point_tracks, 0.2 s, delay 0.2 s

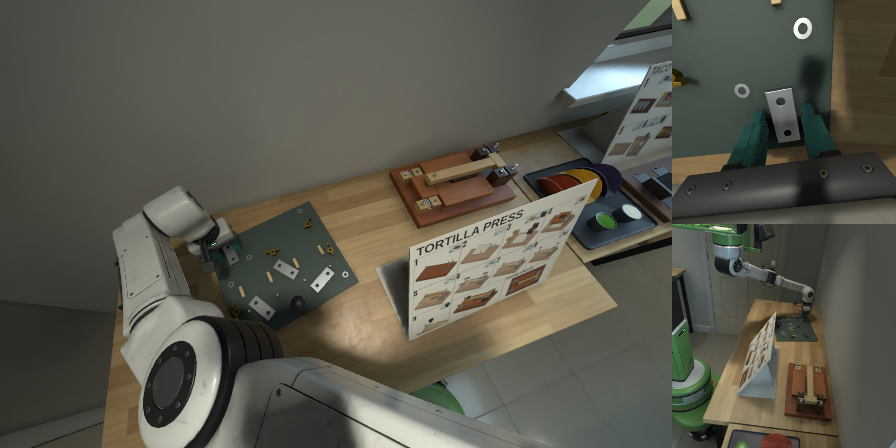R -299 77 625, 0 46 89, -84 49 -25, 40. Base. Head -17 63. Camera 619, 0 -45 -89
0: (205.7, 232.8, 0.518)
1: (238.1, 245.3, 0.632)
2: (217.4, 256.5, 0.617)
base: (0.000, 0.000, 0.000)
head: (-0.299, 1.100)

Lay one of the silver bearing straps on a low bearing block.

0: (206.3, 233.6, 0.522)
1: (235.6, 247.3, 0.634)
2: (220.7, 255.2, 0.623)
head: (-0.298, 1.100)
